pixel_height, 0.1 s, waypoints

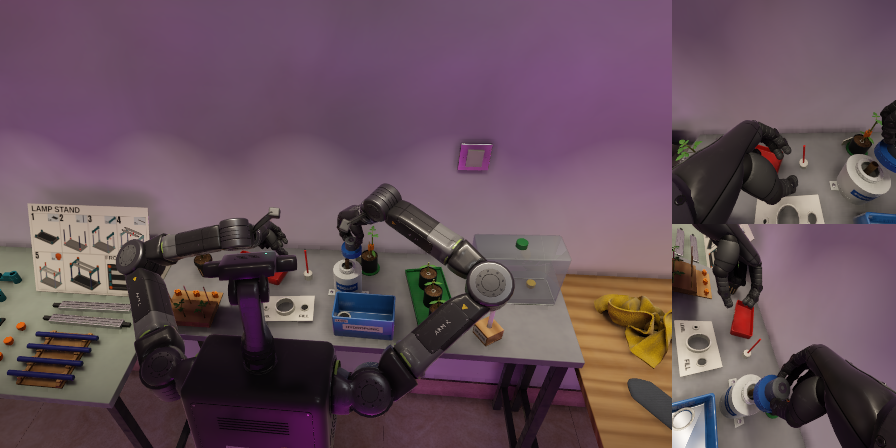R 2 861 957, 0 100 5, -62 -4 78, 26, tips 16 26 124, 21 68 126, 4 65 125, -12 60 121, -28 62 109. L -189 872 951, 49 87 11, 24 -1 -97, 31, tips 15 -24 124, 23 -70 126, 6 -70 125, -10 -40 66, -21 -39 60. Base. Camera 1089, -3 64 77, 100 5 0

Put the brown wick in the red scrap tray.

R378244234528530500485t502520494i499485496m501493498r500500500l500500500 L326249195501499499499t500500500i500500499m500500500r500501500l500500500 B500499500
